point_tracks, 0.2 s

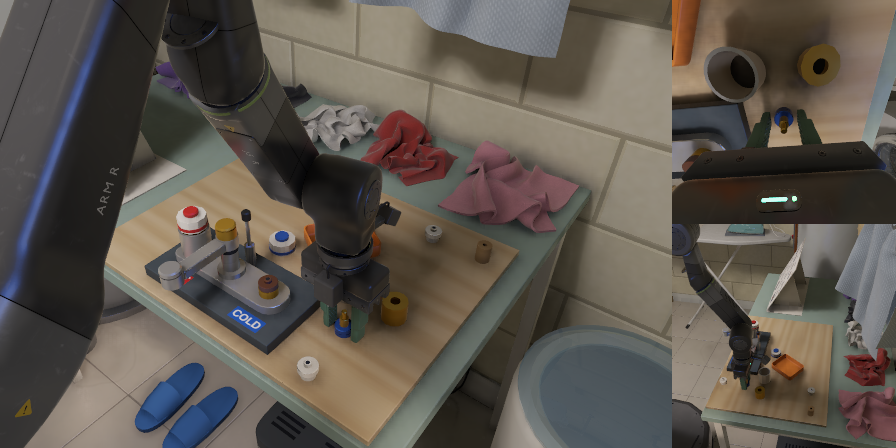R 11 140 785, 0 79 61, 79 37 -48, 37. Base. Camera 619, 1 -79 -61
0: (343.8, 258.5, 0.712)
1: (326.8, 313.8, 0.799)
2: (359.5, 332.7, 0.771)
base: (0.000, 0.000, 0.000)

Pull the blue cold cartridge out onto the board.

0: (343.8, 256.8, 0.710)
1: (326.8, 312.5, 0.797)
2: (359.5, 331.3, 0.769)
